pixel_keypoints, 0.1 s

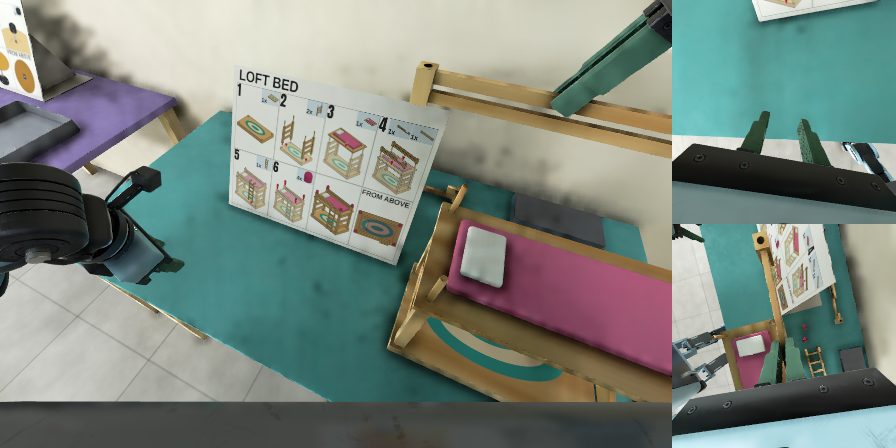R 221 -121 256, -33 42 84, 44 -73 53, 7. L -281 52 447, -3 29 96, 75 63 -17, 40. Base. Head 0 53. Camera 504, 0 -60 -80

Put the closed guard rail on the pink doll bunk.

R902098501731315508731300494 L272519500 B471478468 E500500
